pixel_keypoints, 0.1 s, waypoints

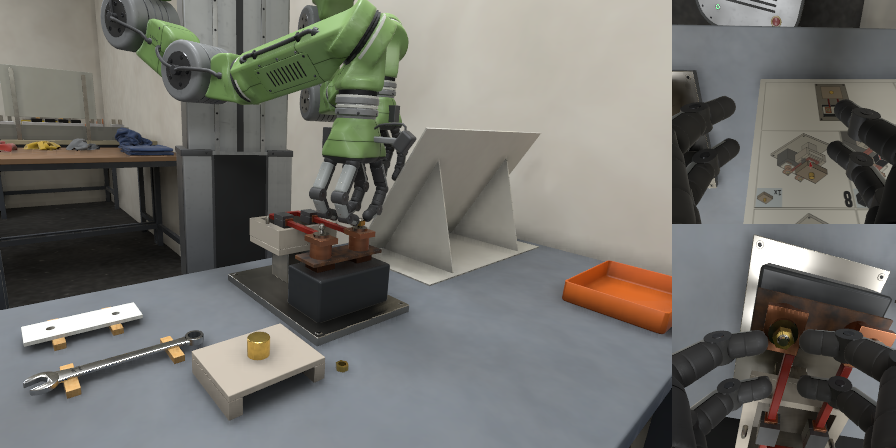R 20 -2 603, -5 97 24, -59 17 -79, 20, tips 19 -18 130, 18 18 131, -18 17 130, -18 -17 130. L 77 -101 829, -6 97 25, 78 -11 62, 72, tips 18 44 146, 18 -44 147, -18 -44 147, -18 44 147. Base. Camera 271, 5 -97 -25

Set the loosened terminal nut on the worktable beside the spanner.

R525372510533495493505495527t500500500i500501500m500500500r500501500 L542333500553423502519425498t500499500i500500500m500500500r500500500 B501500500
